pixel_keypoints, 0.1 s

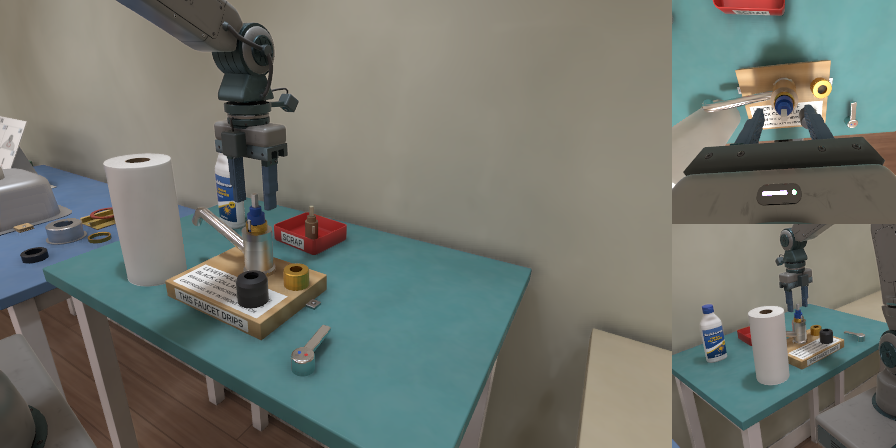R -134 -43 675, -1 92 39, 83 22 -51, 58. Camera 385, 1 -92 -38

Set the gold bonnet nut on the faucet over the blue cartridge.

R413349500403453498435467502
